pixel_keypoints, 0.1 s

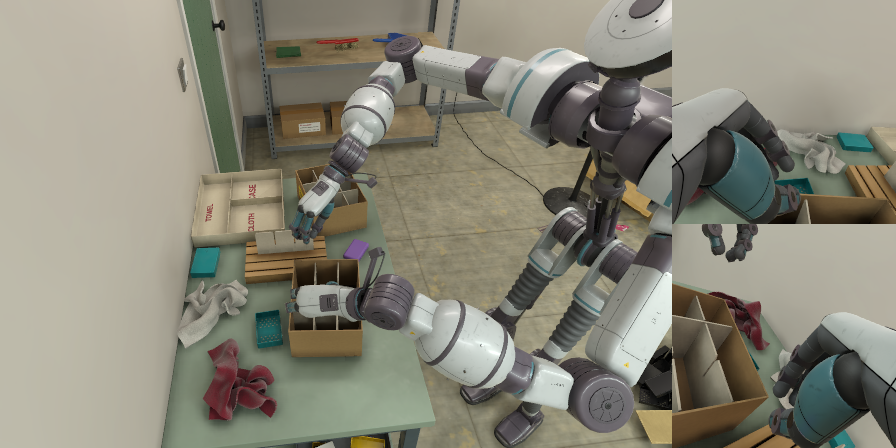R -75 31 1324, -23 80 55, -65 29 -70, 13, tips 21 41 153, 30 75 154, 6 75 154. L -60 168 1097, -22 12 97, 97 -10 23, 17, tips 22 -40 153, 29 -77 155, 5 -77 155. Base. Camera 1084, -1 -74 -67

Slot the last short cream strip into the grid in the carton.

R476455513469502515461510508t500499500i500500500m500499500 L485613483480601485465607484t500500500i500500500m500500500 B500500500
